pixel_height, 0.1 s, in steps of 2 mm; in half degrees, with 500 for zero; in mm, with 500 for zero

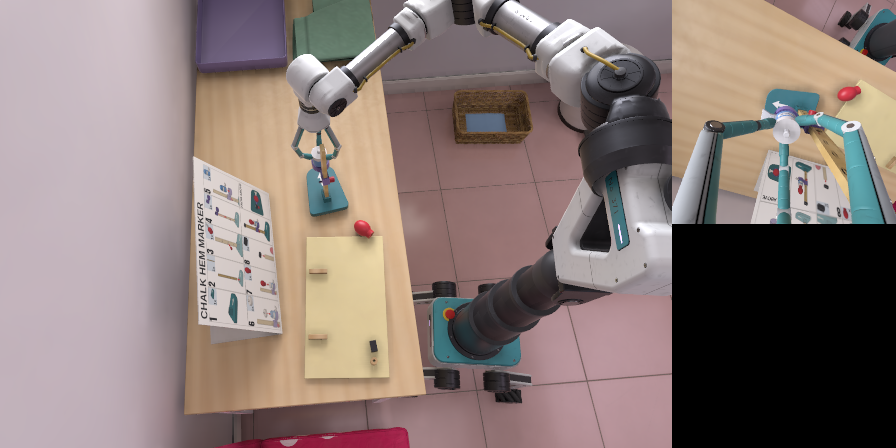R -64 1116 658, 2 100 -4, -4 -3 -100, 33, tips 0 -19 197, 22 13 198, -21 12 198. Camera 2063, -2 93 37, 100 2 0

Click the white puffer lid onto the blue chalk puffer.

R318150476500500499514t500540482i448469471m551470471
